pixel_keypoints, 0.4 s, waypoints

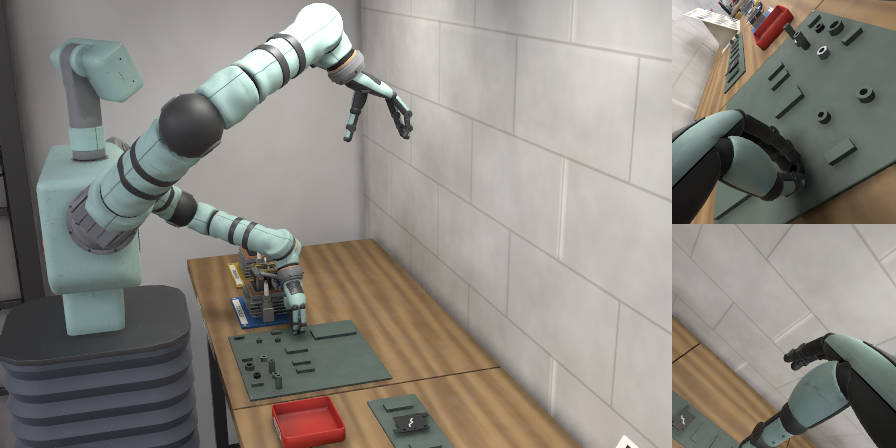R 69 -154 1433, 3 95 31, 97 -10 22, 81, tips 13 -10 103, 18 89 104, 3 90 105. L -97 253 2036, 3 95 31, -42 -27 87, 11, tips 12 -26 105, 20 -49 106, 6 -50 105. Base. Camera 1756, -3 -95 -30

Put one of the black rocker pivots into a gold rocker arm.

R538259500 L457585500458652498461656503t501489496i499506498m499504499 B500500500
